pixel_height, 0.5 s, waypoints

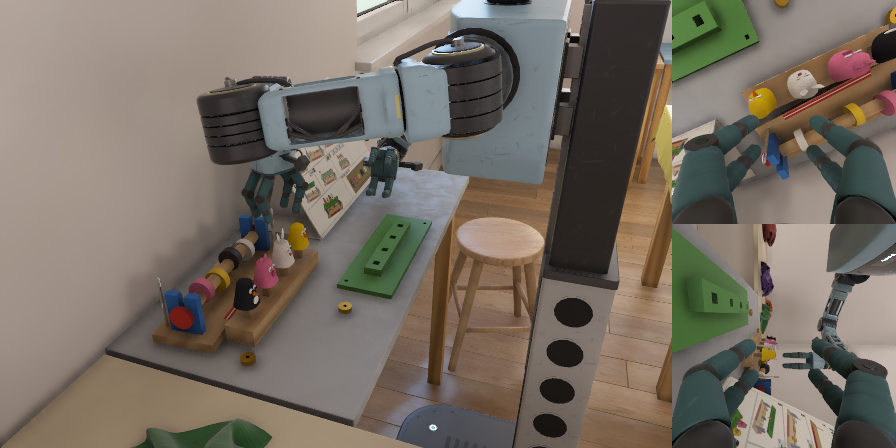R 82 517 1188, -23 -7 -97, 7 -100 5, 57, tips 19 -37 131, 19 37 131, -19 36 131, -19 -37 131. L -131 481 972, -3 100 -5, -71 -6 -70, 52, tips 19 34 131, 19 -34 131, -19 -34 131, -19 34 131. Base. Camera 631, -1 47 88, 100 3 0

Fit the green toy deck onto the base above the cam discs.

R377177114499500500499t500500500i500500500m500500500r500500500 L347214109501581495501t500501500i500500500m500501500r500500500 B500500499
